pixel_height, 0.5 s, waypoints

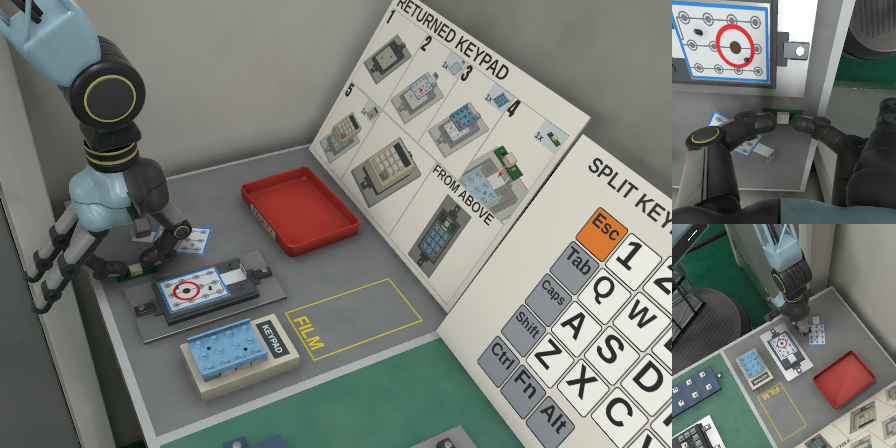R -240 650 682, 0 100 0, -89 0 -46, 16, tips 0 -21 158, 30 122 159, 0 19 160, -30 122 159. Camera 661, 3 64 77, 100 -5 0

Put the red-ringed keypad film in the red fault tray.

R152243057499500503498t500501500i500502497m500499500r500502498
